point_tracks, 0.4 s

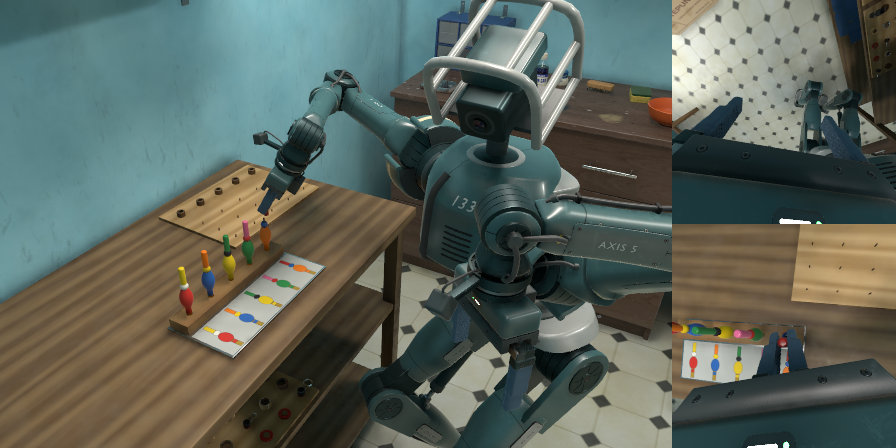R -159 -40 1340, -47 68 57, 26 -51 82, 11. L 183 173 739, 1 85 53, -33 -50 80, 110. Base. Camera 822, -2 -85 -53
0: (286.8, 166.0, 1.272)
1: (261.6, 208.5, 1.328)
2: (266.5, 201.7, 1.353)
10: (495.8, 285.8, 0.676)
11: (457.4, 329.3, 0.792)
12: (513.3, 401.7, 0.687)
base: (0.000, 0.000, 0.000)

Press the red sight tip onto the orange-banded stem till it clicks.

0: (284.0, 168.2, 1.278)
1: (259.9, 209.2, 1.338)
2: (263.1, 204.8, 1.355)
10: (495.8, 285.9, 0.676)
11: (457.4, 329.4, 0.792)
12: (513.3, 401.8, 0.687)
